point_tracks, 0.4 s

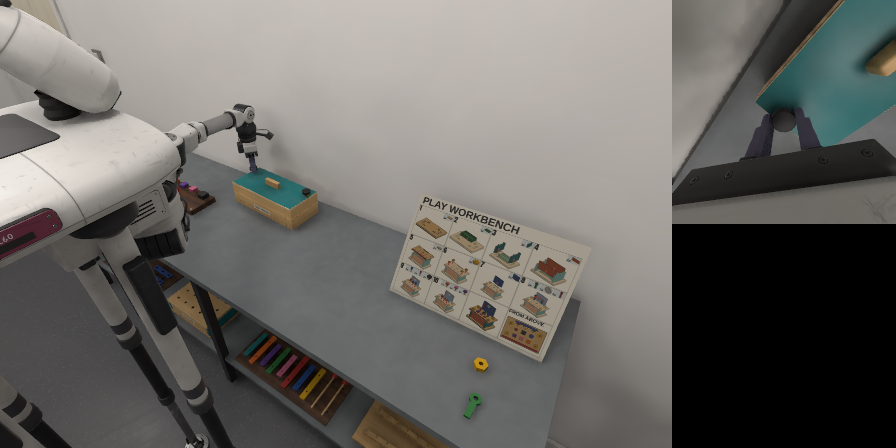R -334 -227 1493, 3 80 60, 30 57 -77, 30. Base. Camera 1651, -3 -80 -61
0: (247.3, 139.0, 1.420)
1: (251.5, 164.0, 1.512)
2: (253.1, 169.6, 1.473)
base: (0.000, 0.000, 0.000)

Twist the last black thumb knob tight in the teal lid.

0: (247.4, 139.1, 1.420)
1: (255.5, 164.6, 1.507)
2: (249.0, 169.1, 1.478)
